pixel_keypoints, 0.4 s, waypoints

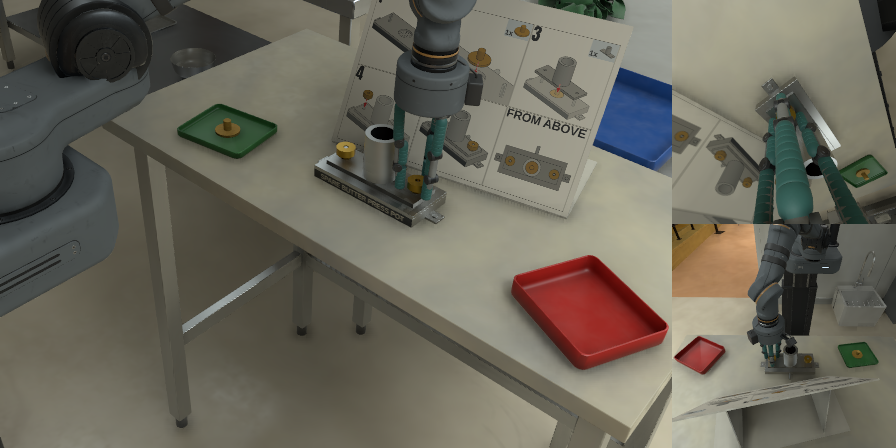R 125 -65 1197, -5 79 61, -57 48 -67, 38. Base. Camera 722, 4 -79 -61

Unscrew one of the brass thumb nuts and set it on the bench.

R589332501598435485562434516 B500500500
